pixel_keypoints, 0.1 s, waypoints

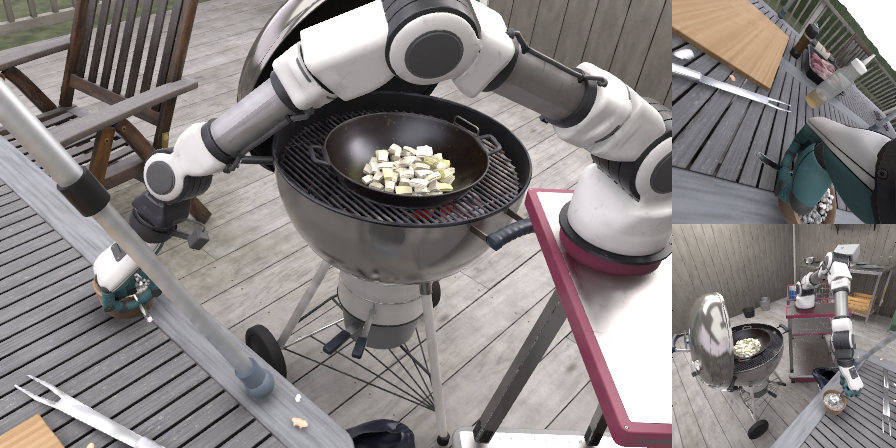R -299 123 1002, 3 67 74, -87 38 -31, 0, tips 17 38 106, 19 52 109, 7 44 69, -10 41 62. Camera 1508, 5 -80 -60

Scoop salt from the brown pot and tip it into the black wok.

R289550495309620496297627496t501504498i500498499m500500500r500500499
